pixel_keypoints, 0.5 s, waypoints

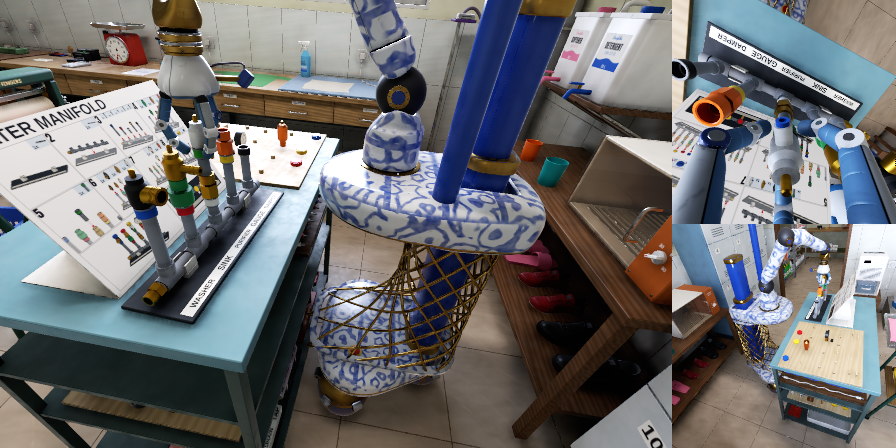R -245 -141 559, -7 82 57, -27 54 -80, 35, tips 0 -25 146, 22 14 146, -23 12 146. Base. Camera 1235, 6 -81 -58

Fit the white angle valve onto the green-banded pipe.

R350259484375363494351380478t500496500i504502501m496502501 B500500500
